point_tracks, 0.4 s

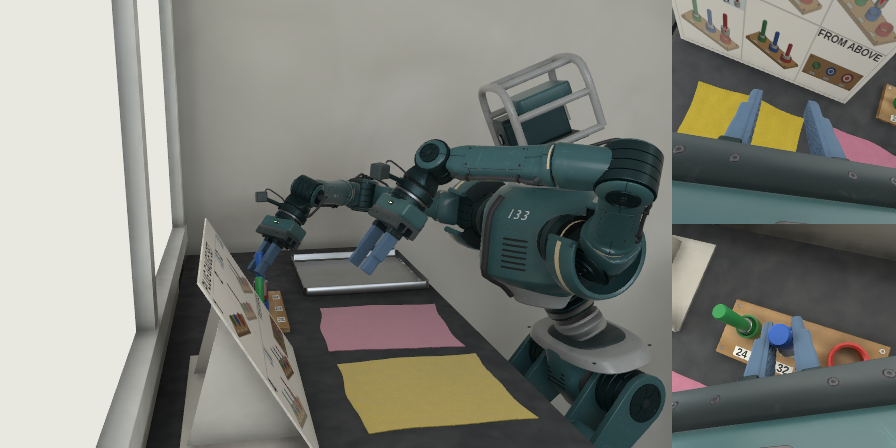R -171 96 1527, -51 82 -27, -63 -15 76, 17. L 45 63 1162, -60 80 -4, -32 -19 93, 46. Base. Camera 1357, -1 -98 -20
0: (285.6, 222.1, 1.559)
1: (261.2, 268.7, 1.513)
2: (251.8, 265.4, 1.542)
10: (404.8, 203.4, 1.168)
11: (355.1, 256.5, 1.193)
12: (369.1, 265.9, 1.132)
base: (0.000, 0.000, 0.000)

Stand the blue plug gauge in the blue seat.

0: (283.8, 232.7, 1.561)
1: (256.9, 278.7, 1.521)
2: (252.0, 276.8, 1.537)
10: (405.1, 203.1, 1.168)
11: (355.3, 256.2, 1.193)
12: (369.3, 265.6, 1.132)
